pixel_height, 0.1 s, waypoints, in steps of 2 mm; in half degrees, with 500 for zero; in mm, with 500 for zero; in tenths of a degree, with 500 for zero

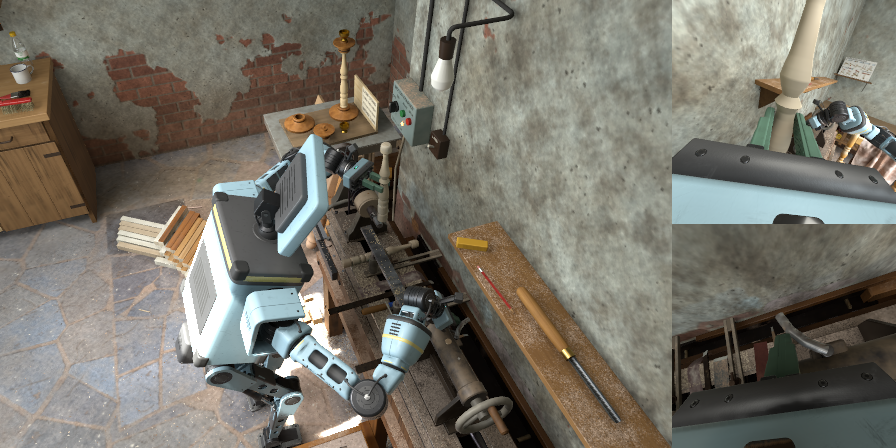R 360 1385 908, 63 76 15, 23 0 -97, 0. L 144 1144 1261, 79 -1 -61, -61 1 -79, 27. Base. Camera 2450, 0 72 69, 100 1 0

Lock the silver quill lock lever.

R459322528499499500504 L382185653500500500473 B500500500
